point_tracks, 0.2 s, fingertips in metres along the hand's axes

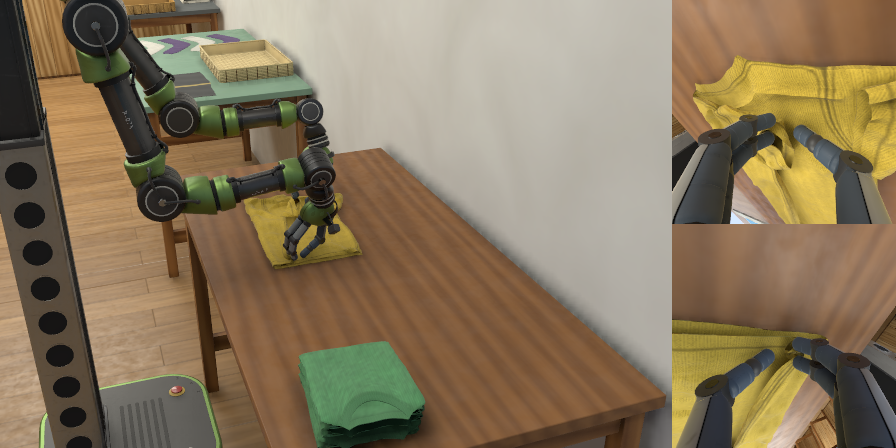R -90 67 1833, -42 83 35, -70 -5 -72, 19, tips 0 -19 145, 12 18 146, -12 17 146. L -94 -78 2127, -38 88 28, 91 41 -6, 20, tips 0 19 145, 12 -17 146, -12 -18 146. Base. Camera 876, -3 -90 -43
0: (318.5, 209.0, 1.791)
1: (303.7, 251.2, 1.847)
2: (291.8, 250.8, 1.819)
3 thumb: (0.000, -0.019, 0.145)
4 index: (0.012, 0.018, 0.146)
5 middle: (-0.012, 0.017, 0.146)
10: (317.3, 155.9, 2.093)
11: (307.8, 197.8, 2.125)
12: (294.9, 192.0, 2.128)
13 thumb: (0.000, 0.019, 0.145)
14 index: (0.012, -0.017, 0.146)
15 middle: (-0.012, -0.018, 0.146)
base: (0.000, 0.000, 0.000)

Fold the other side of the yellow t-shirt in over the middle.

0: (320.7, 207.4, 1.791)
1: (306.9, 249.7, 1.850)
2: (292.8, 249.2, 1.816)
3 thumb: (0.000, -0.022, 0.145)
4 index: (0.012, 0.021, 0.146)
5 middle: (-0.012, 0.020, 0.147)
10: (319.4, 154.8, 2.091)
11: (311.1, 197.3, 2.123)
12: (295.8, 190.5, 2.126)
13 thumb: (0.000, 0.023, 0.145)
14 index: (0.012, -0.021, 0.146)
15 middle: (-0.012, -0.022, 0.146)
